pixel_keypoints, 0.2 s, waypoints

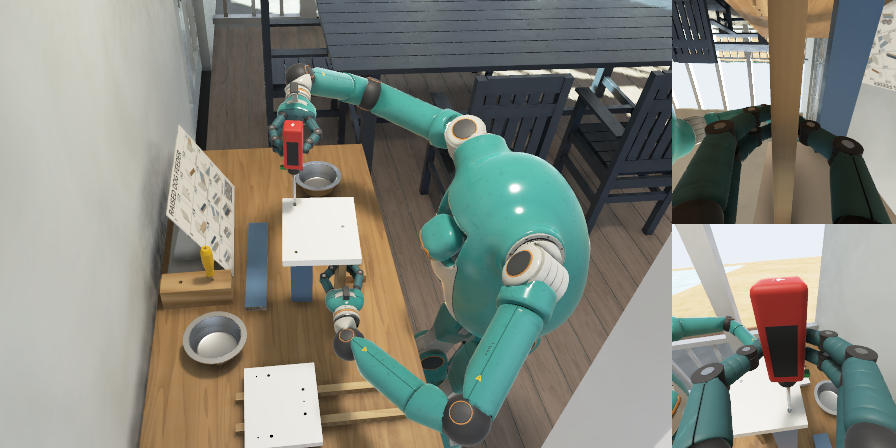R -94 -171 1283, -2 81 -59, -100 -2 0, 35, tips 0 -26 145, 12 26 146, -12 26 146. L 12 106 1426, -7 -67 74, -100 0 -10, 11, tips 0 14 145, 12 -14 146, -12 -14 146. Base. Camera 1283, 4 -73 -68

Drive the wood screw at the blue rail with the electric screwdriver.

R471331500466386498450382503t500540479i500470488m500470488 L508617500500562500508562500t500464477i500531482m500527486 B500500500
